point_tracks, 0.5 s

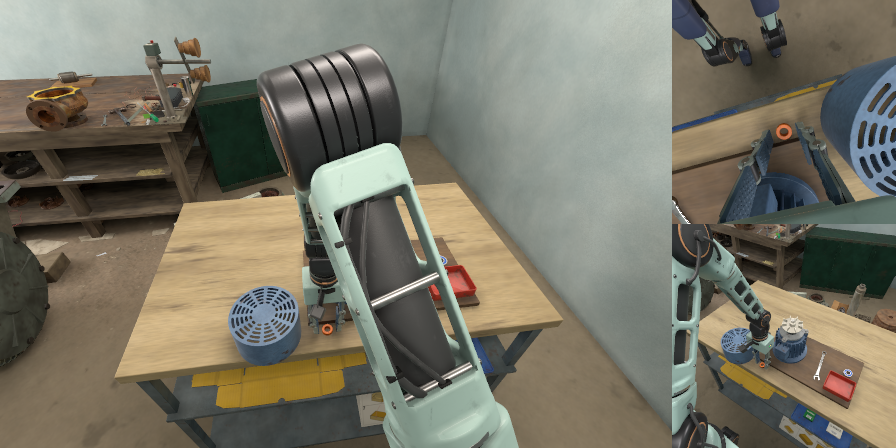R -21 244 757, 0 76 64, -99 8 -8, 42. Base. Head -7 40. Camera 710, 0 -76 -65
0: (325.0, 292.3, 0.680)
1: (338.8, 321.5, 0.759)
2: (313.6, 324.1, 0.754)
base: (0.000, 0.000, 0.000)
head: (-0.114, 0.705)

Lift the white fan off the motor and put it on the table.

0: (327.1, 250.8, 0.632)
1: (355.1, 285.6, 0.714)
2: (301.5, 290.5, 0.704)
head: (-0.113, 0.704)
